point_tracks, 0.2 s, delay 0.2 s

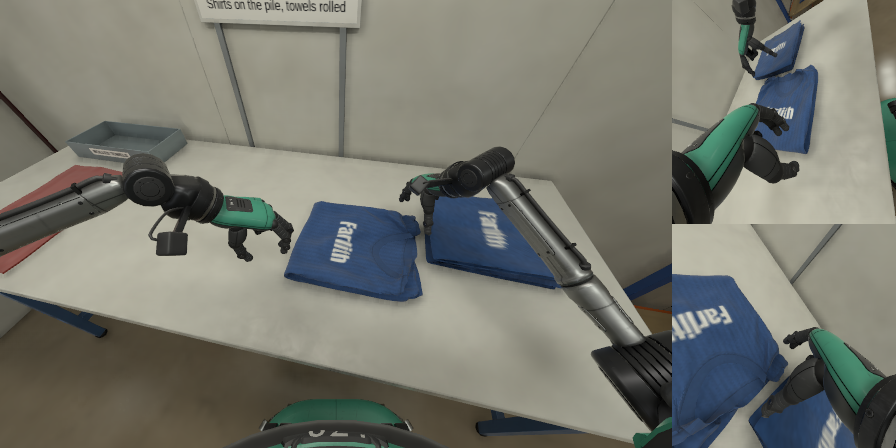R 198 -28 590, 1 67 74, -27 -71 65, 96, tips 15 -12 123, 24 106 124, 6 106 125, -10 40 66, -22 39 60. L -138 53 467, 0 67 74, -92 29 -26, 52, tips 15 -13 124, 24 -80 125, 6 -80 125, -10 -40 66, -21 -39 60. Base. Head 0 43. Camera 1343, 0 -67 -74
0: (428.5, 171.4, 0.501)
1: (426.9, 228.7, 0.552)
2: (404.1, 196.8, 0.628)
3: (0.015, -0.012, 0.123)
4: (0.024, 0.106, 0.124)
5: (0.006, 0.106, 0.125)
6: (-0.010, 0.040, 0.066)
7: (-0.022, 0.039, 0.060)
10: (247.9, 205.5, 0.378)
11: (246.2, 255.7, 0.457)
12: (282.7, 244.0, 0.476)
13: (0.015, -0.013, 0.124)
14: (0.024, -0.080, 0.125)
15: (0.006, -0.080, 0.125)
16: (-0.010, -0.040, 0.066)
17: (-0.021, -0.039, 0.060)
base: (0.000, 0.000, 0.000)
head: (0.001, 0.752)

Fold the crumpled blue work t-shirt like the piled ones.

0: (427.8, 165.7, 0.500)
1: (427.2, 223.3, 0.552)
2: (402.8, 192.3, 0.626)
4: (0.024, 0.106, 0.125)
7: (-0.021, 0.039, 0.060)
10: (248.0, 205.5, 0.378)
11: (246.2, 255.7, 0.457)
12: (282.7, 243.9, 0.476)
head: (-0.001, 0.751)
